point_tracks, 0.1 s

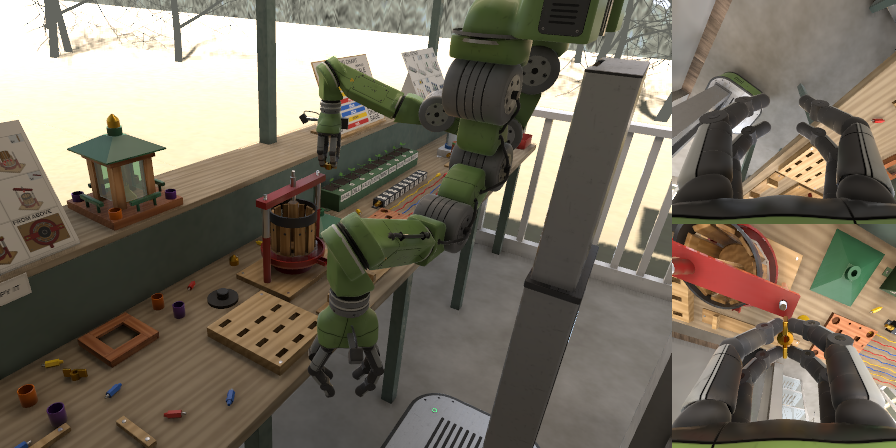R -22 -186 1421, -4 90 44, 18 -43 89, 1, tips 19 -6 147, 18 10 146, -18 9 146, -18 -7 146. L 13 255 778, -4 89 45, -100 0 -10, 32, tips 18 24 146, 18 -24 146, -18 -24 146, -18 24 146. Base. Camera 785, 5 -90 -44
0: (329.1, 120.6, 1.368)
1: (326.9, 161.6, 1.412)
2: (328.3, 159.5, 1.430)
3: (0.019, -0.006, 0.147)
4: (0.018, 0.010, 0.146)
5: (-0.018, 0.009, 0.146)
6: (-0.018, -0.007, 0.146)
10: (346.9, 320.6, 0.724)
11: (327.3, 380.2, 0.775)
12: (358.7, 379.1, 0.780)
13: (0.018, 0.024, 0.146)
14: (0.018, -0.024, 0.146)
15: (-0.018, -0.024, 0.146)
16: (-0.018, 0.024, 0.146)
base: (0.000, 0.000, 0.000)

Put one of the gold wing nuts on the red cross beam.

0: (326.3, 120.8, 1.369)
1: (324.3, 161.8, 1.413)
2: (325.6, 159.7, 1.431)
3: (0.019, 0.004, 0.142)
4: (0.018, -0.005, 0.140)
5: (-0.018, -0.006, 0.139)
6: (-0.018, 0.008, 0.139)
10: (346.9, 320.5, 0.724)
11: (327.2, 380.1, 0.775)
12: (358.8, 379.0, 0.780)
14: (0.018, -0.024, 0.147)
15: (-0.018, -0.023, 0.146)
16: (-0.018, 0.023, 0.146)
